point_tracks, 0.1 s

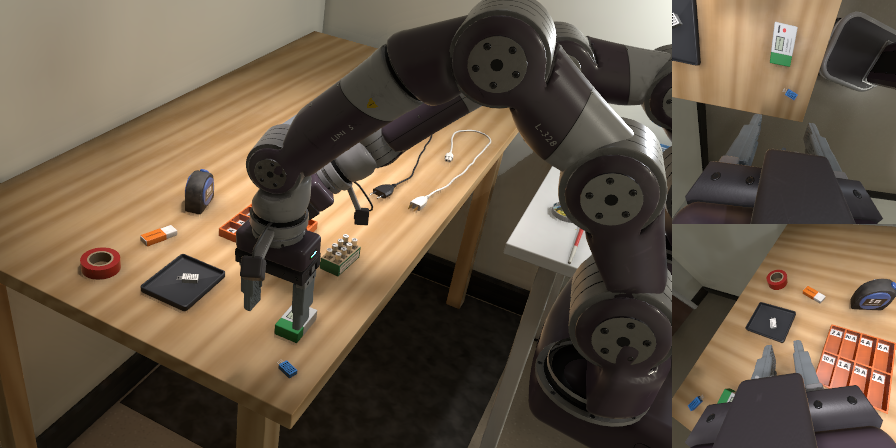R -116 -9 1119, -81 52 29, -6 -55 83, 28. L -78 109 922, -7 81 58, 90 31 -32, 62. Camera 731, 11 -83 -55
0: (322.3, 177.1, 1.084)
1: (261.3, 226.0, 1.099)
2: (262.2, 209.5, 1.139)
10: (277.7, 232.4, 0.853)
11: (302.9, 317.2, 0.909)
12: (248.5, 295.7, 0.935)

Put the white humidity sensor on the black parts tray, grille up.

0: (337.0, 170.8, 1.087)
1: (276.4, 220.1, 1.103)
2: (276.8, 203.9, 1.142)
10: (278.4, 232.4, 0.853)
11: (303.4, 317.3, 0.909)
12: (249.0, 295.7, 0.935)
